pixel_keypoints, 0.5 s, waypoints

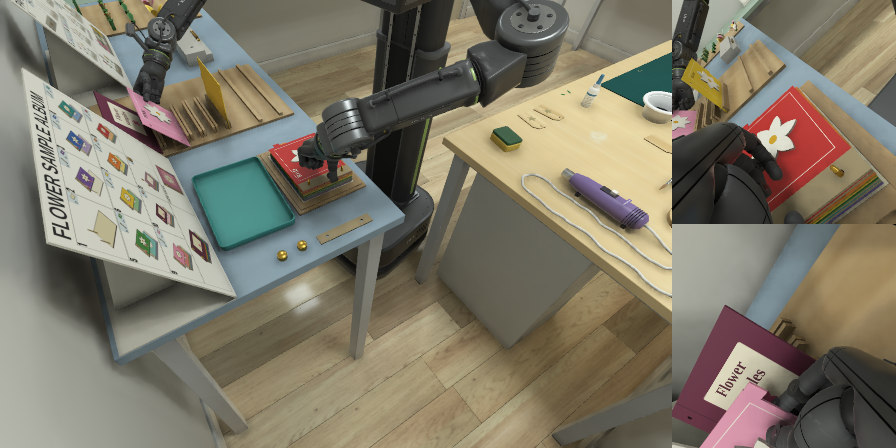R -467 -300 890, 32 75 -58, -64 62 45, 0, tips 10 32 104, 20 42 106, 5 45 106, -8 36 47, -19 35 43. L -26 -106 761, 0 64 77, 56 64 -53, 18, tips 14 -18 91, 14 -61 92, 5 -37 62, -8 -34 55, -18 -33 50. Base. Camera 1368, 1 -64 -77

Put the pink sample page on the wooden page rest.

R304271514311298515305317522t502491500i499513500m500509500r500498505l500499503 L485350500493431498481414502t500500500i500500500m500500500r500500500l500500500 B500500500
